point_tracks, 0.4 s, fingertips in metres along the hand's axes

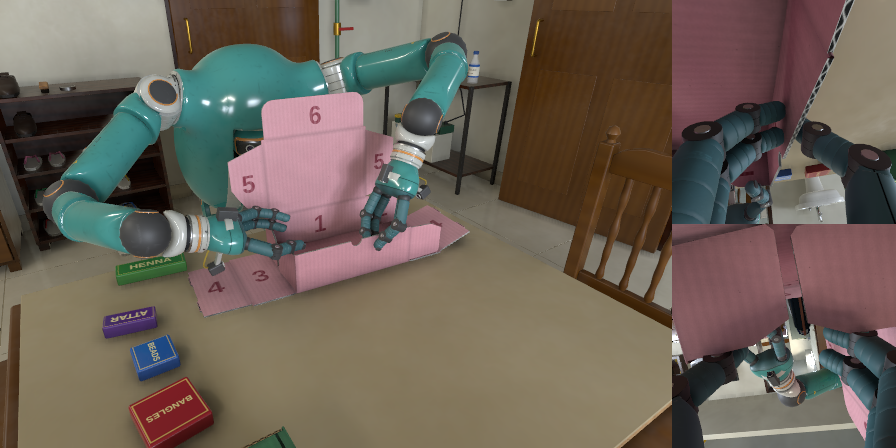R -85 17 792, 85 1 53, -45 -51 73, 57, tips 0 -37 146, 12 38 147, -12 36 147. L 73 30 809, -35 94 3, 54 22 -81, 0, tips 0 10 145, 12 -7 145, -12 -6 145. Base. Camera 475, 0 -89 -46
0: (220.2, 232.6, 0.728)
1: (295.2, 244.4, 0.764)
2: (279.1, 221.5, 0.820)
3 thumb: (0.000, -0.037, 0.146)
4 index: (0.012, 0.038, 0.147)
5 middle: (-0.012, 0.036, 0.147)
10: (398.4, 177.1, 0.806)
11: (378.4, 240.7, 0.801)
12: (371.7, 237.9, 0.818)
13 thumb: (0.000, 0.010, 0.145)
14 index: (0.012, -0.007, 0.145)
15 middle: (-0.012, -0.006, 0.145)
base: (0.000, 0.000, 0.000)

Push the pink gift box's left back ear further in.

0: (222.0, 234.0, 0.731)
1: (296.5, 245.4, 0.767)
2: (280.6, 222.9, 0.822)
3 thumb: (0.000, -0.038, 0.145)
4 index: (0.012, 0.035, 0.147)
10: (398.7, 172.3, 0.802)
11: (379.7, 236.7, 0.795)
12: (370.9, 233.1, 0.816)
13 thumb: (0.000, 0.013, 0.144)
14 index: (0.012, -0.010, 0.145)
15 middle: (-0.012, -0.009, 0.145)
